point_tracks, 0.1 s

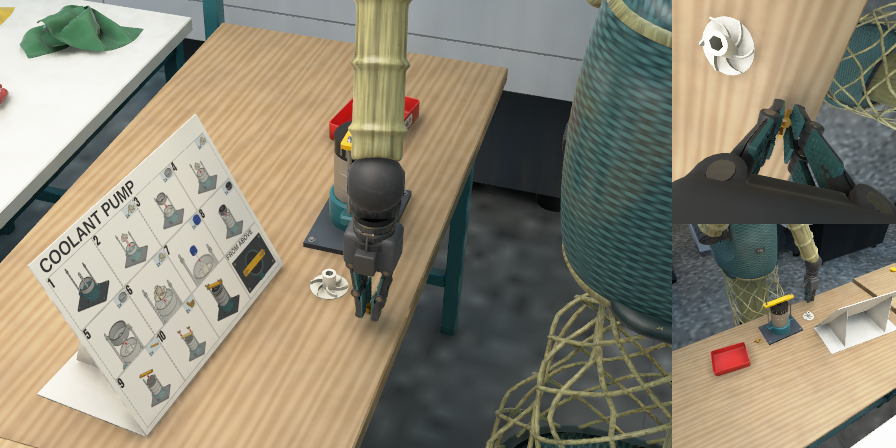R 56 122 1620, -1 79 62, 95 20 -24, 12. Camera 1131, 0 -79 -61
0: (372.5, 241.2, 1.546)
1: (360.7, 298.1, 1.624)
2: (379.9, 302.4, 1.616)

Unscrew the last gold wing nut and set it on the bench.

0: (373.1, 250.0, 1.558)
1: (364.5, 306.9, 1.634)
2: (376.5, 309.7, 1.629)
